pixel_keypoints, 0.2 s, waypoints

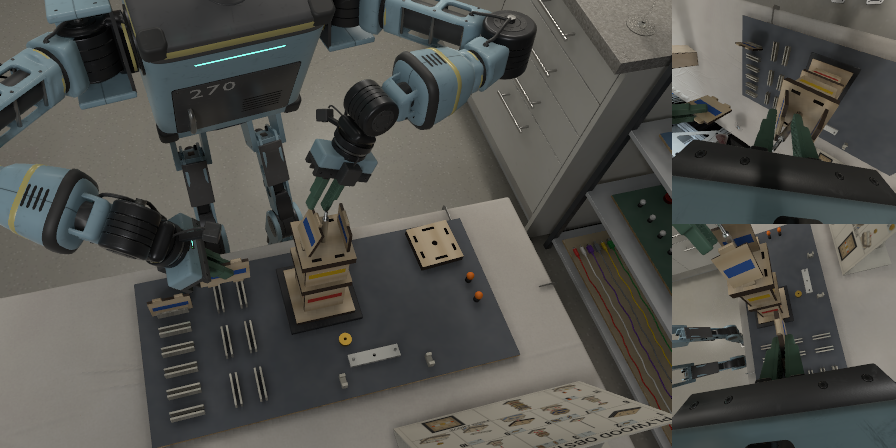R -188 76 1025, 48 32 81, 27 83 -49, 5. L -30 -40 1108, -42 72 56, 83 6 55, 22. Base. Camera 1250, 7 -53 -84

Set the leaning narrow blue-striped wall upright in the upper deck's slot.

R338535500387558499389573501 L506403508488478510469476510 B500500500
